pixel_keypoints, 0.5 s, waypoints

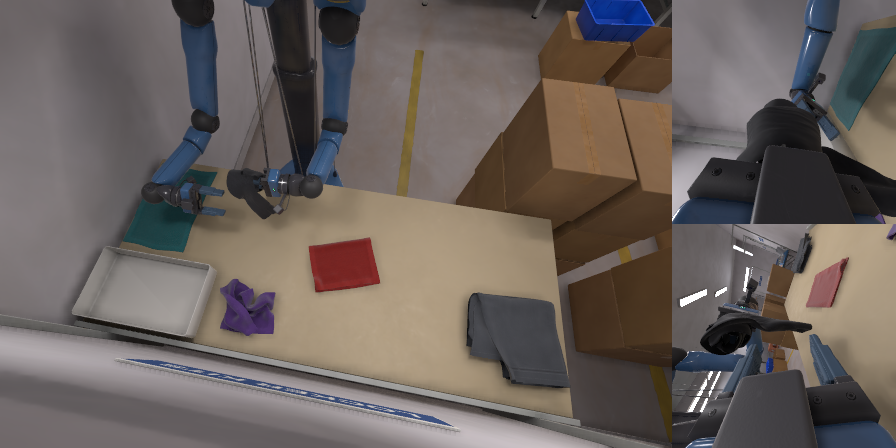R -396 -72 1091, 99 15 6, -16 79 60, 70. L -300 -141 1024, -99 -10 4, -1 45 89, 9. Base. Camera 1186, 0 -42 -91

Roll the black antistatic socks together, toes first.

R361469523397456546394494502 L443439500408436496406431504 B500500500
